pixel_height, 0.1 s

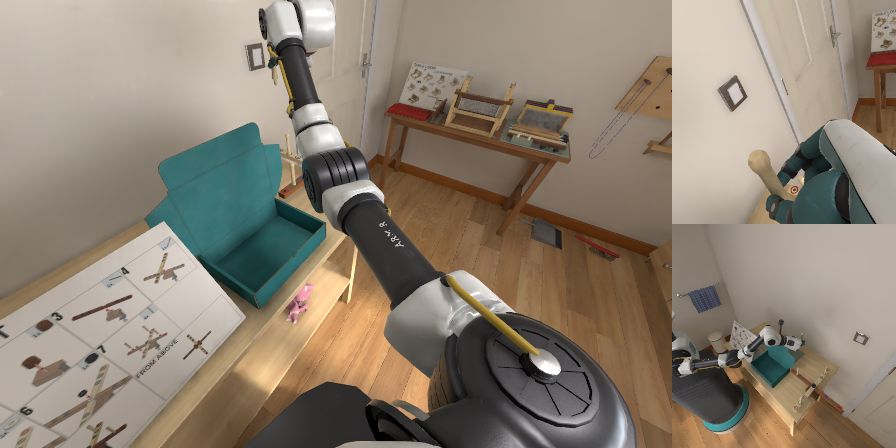R -155 159 755, -76 58 31, 38 0 93, 1, tips 16 36 124, 16 59 125, 7 45 63, -10 43 56, -22 42 51. Base. Head -40 42. Camera 622, 2 70 71, 100 -3 0

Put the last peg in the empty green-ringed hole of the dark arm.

R273062462500500500499t502512496i502489496m500500500r500500500l501500500 B514442506 E500500
